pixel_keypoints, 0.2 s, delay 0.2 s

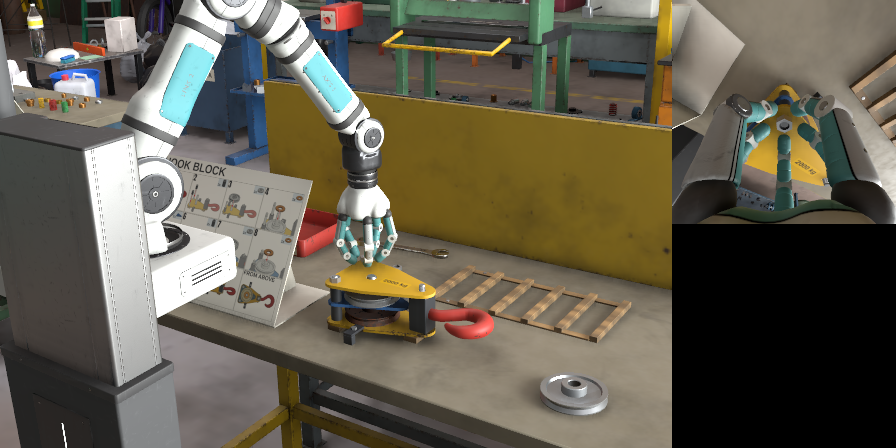R 59 62 1850, 4 94 35, 68 23 -69, 37, tips 0 -27 147, 25 -8 147, 15 21 146, -16 22 147, -25 -8 146. Base. Camera 833, -4 -93 -35

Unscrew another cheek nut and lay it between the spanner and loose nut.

R526461500529535505527553495i500501500m500500500r500500500l500500500 B500500500
